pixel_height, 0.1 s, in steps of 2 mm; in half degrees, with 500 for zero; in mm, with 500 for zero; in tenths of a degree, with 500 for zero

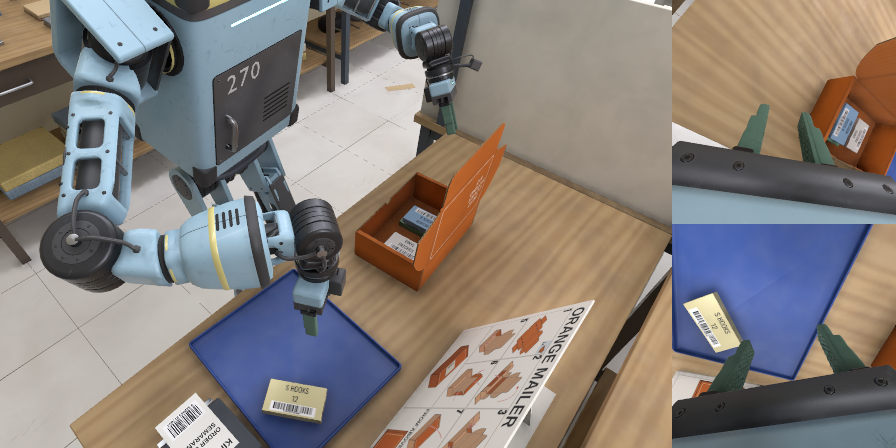R -29 683 438, 0 100 0, 25 0 97, 76. L 297 652 957, 30 86 -42, -33 -32 -89, 36. Base. Camera 1582, 0 73 69, 100 0 0

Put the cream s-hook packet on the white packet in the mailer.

R305333445500497500500 L451126465 B500500500
